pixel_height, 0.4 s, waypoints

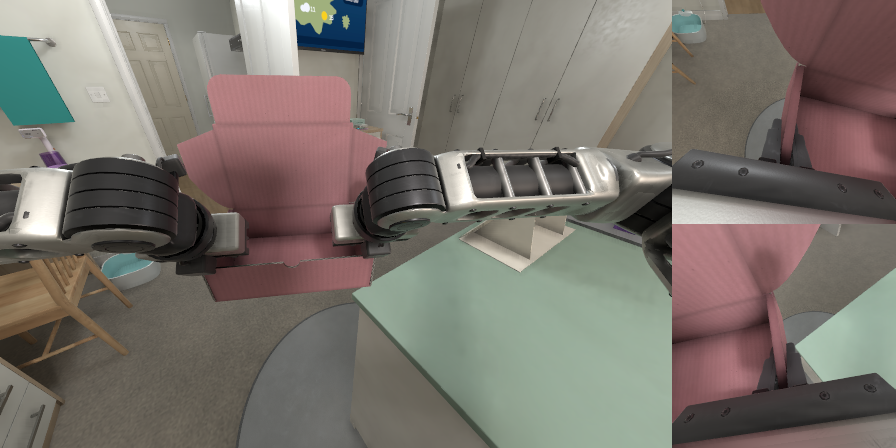R 40 237 328, -10 74 67, 99 0 14, 9. L -182 237 293, -10 75 66, 99 0 14, 9. Base. Head -8 32. Camera 460, 0 53 85, 100 0 0

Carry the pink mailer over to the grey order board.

R358238222499499500491 L226250223501499499491 B500500638
